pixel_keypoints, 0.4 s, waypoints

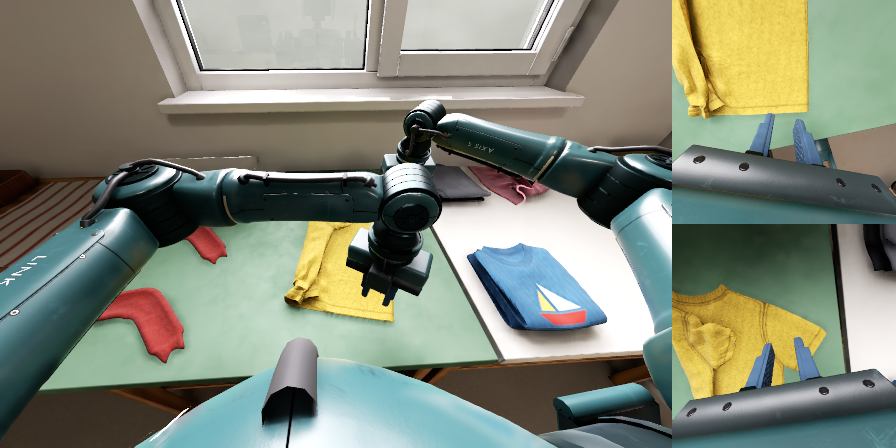R 159 -69 591, -4 59 80, 100 -2 7, 28. L 72 122 393, -4 72 69, 89 33 -30, 28. Base. Head -8 43. Camera 434, 0 -73 -68

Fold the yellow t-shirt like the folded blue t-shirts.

R591416520563469511583468519 L570555537565621538539611517 B500500500
